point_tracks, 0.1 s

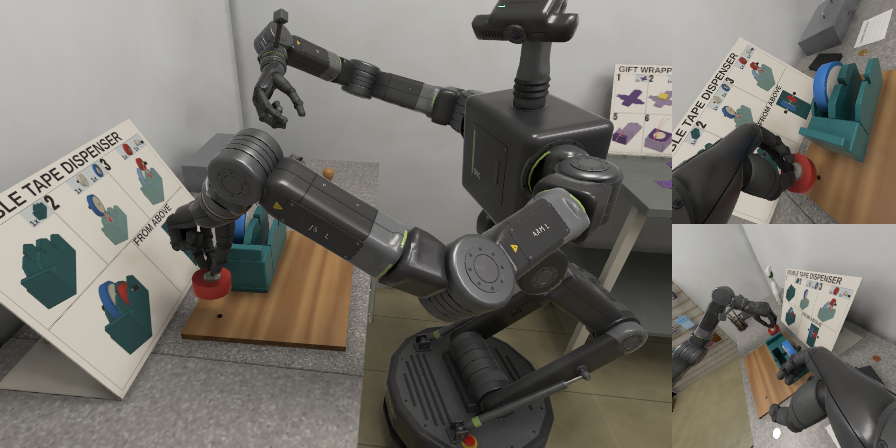R -97 -234 863, 63 77 -12, -72 52 -46, 35, tips 15 22 125, 24 72 126, 6 72 125, -10 40 66, -21 39 60. L -196 59 625, -11 88 47, 76 38 -53, 8, tips 15 -34 124, 24 -57 126, 7 -57 125, -10 -40 59, -21 -40 54. Base. Camera 513, 1 -85 -53
0: (256.2, 74.6, 0.877)
1: (299.7, 109.7, 0.876)
2: (279.9, 119.8, 0.850)
3: (0.015, 0.022, 0.125)
4: (0.024, 0.072, 0.126)
5: (0.006, 0.072, 0.125)
6: (-0.010, 0.040, 0.066)
7: (-0.021, 0.039, 0.060)
10: (207.1, 190.7, 0.569)
11: (215.3, 264.7, 0.618)
12: (204.7, 256.9, 0.633)
13: (0.015, -0.034, 0.124)
14: (0.024, -0.057, 0.126)
15: (0.007, -0.057, 0.125)
16: (-0.010, -0.040, 0.059)
17: (-0.021, -0.040, 0.054)
base: (0.000, 0.000, 0.000)

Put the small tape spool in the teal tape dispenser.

0: (256.2, 74.6, 0.877)
1: (299.7, 109.8, 0.876)
2: (279.9, 119.8, 0.850)
10: (221.6, 168.2, 0.566)
11: (215.6, 244.7, 0.608)
12: (208.9, 238.5, 0.620)
13: (0.017, -0.046, 0.121)
14: (0.023, -0.052, 0.124)
15: (0.006, -0.053, 0.123)
16: (-0.010, -0.041, 0.057)
17: (-0.021, -0.040, 0.053)
